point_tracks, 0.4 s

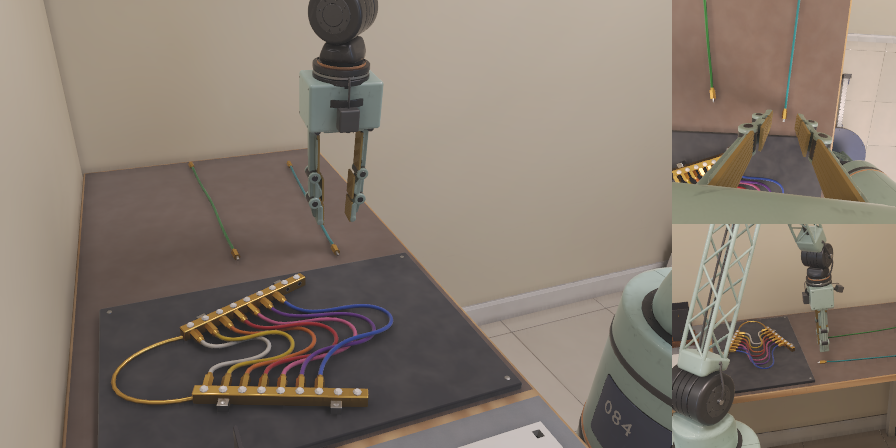R -2 -30 990, -4 84 53, 97 -11 24, 46. Base. Camera 547, 2 -87 -48
0: (336.7, 145.1, 0.926)
1: (316.1, 208.3, 0.982)
2: (351.6, 204.6, 0.998)
base: (0.000, 0.000, 0.000)

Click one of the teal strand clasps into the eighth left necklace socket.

0: (337.4, 157.7, 0.933)
1: (322.4, 217.5, 0.996)
2: (346.3, 214.6, 1.007)
